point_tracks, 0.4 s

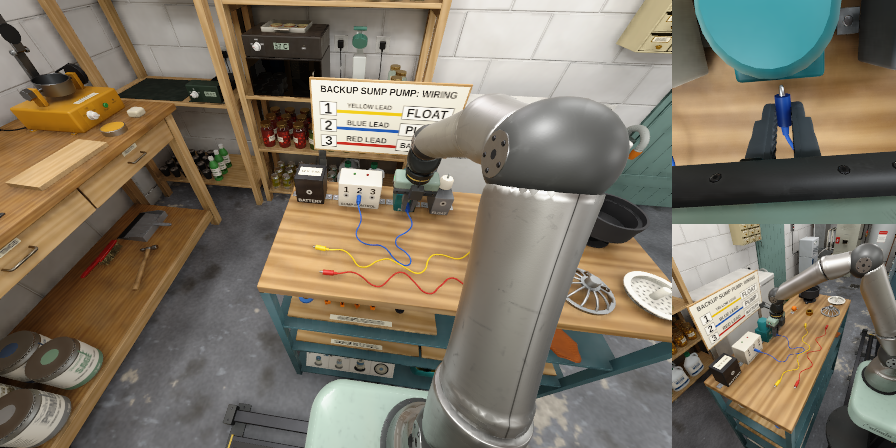R 210 -52 754, 1 58 81, 99 9 -8, 13. Base. Camera 581, 0 -67 -74
0: (416.8, 175.4, 0.656)
1: (401.2, 204.9, 0.755)
2: (412.4, 205.9, 0.753)
base: (0.000, 0.000, 0.000)

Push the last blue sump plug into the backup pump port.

0: (416.3, 173.0, 0.665)
1: (403.0, 202.9, 0.763)
2: (409.9, 203.5, 0.761)
